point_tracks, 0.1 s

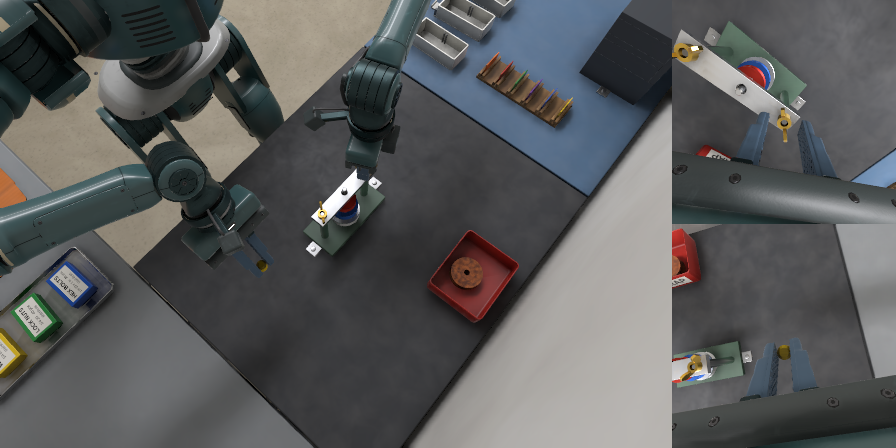R -117 61 729, 39 60 70, -65 71 -25, 15. L 53 -105 816, 2 36 93, 27 -90 34, 34. Base. Camera 864, -2 -35 -94
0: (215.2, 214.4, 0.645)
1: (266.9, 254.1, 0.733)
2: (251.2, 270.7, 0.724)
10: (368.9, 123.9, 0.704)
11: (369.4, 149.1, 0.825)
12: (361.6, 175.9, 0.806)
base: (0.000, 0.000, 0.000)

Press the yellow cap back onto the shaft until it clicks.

0: (234.3, 193.3, 0.648)
1: (281.8, 237.2, 0.735)
2: (269.5, 250.1, 0.728)
10: (371.4, 103.1, 0.675)
11: (371.4, 132.4, 0.796)
12: (363.3, 159.8, 0.778)
